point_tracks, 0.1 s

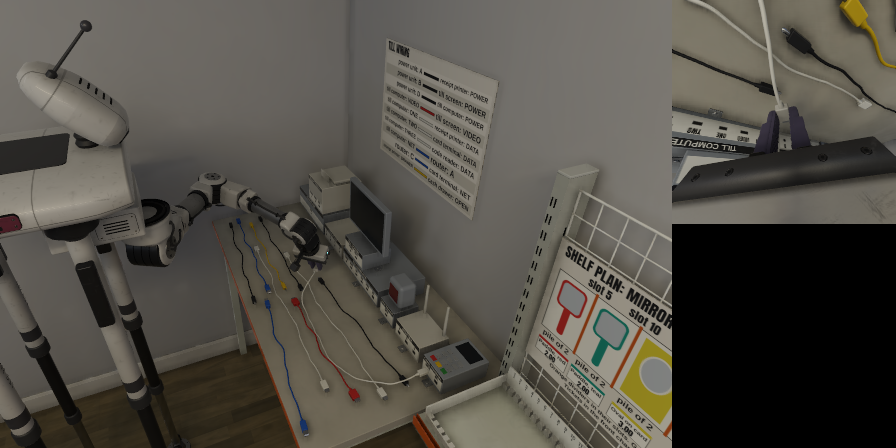R -67 144 1581, 14 55 83, -94 -19 28, 16. Base. Camera 1850, 0 -84 -55
0: (309.0, 247.2, 1.482)
1: (320.3, 265.8, 1.576)
2: (310.7, 263.5, 1.586)
base: (0.000, 0.000, 0.000)

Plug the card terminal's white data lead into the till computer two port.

0: (310.7, 251.7, 1.464)
1: (322.2, 270.7, 1.556)
2: (317.2, 268.8, 1.564)
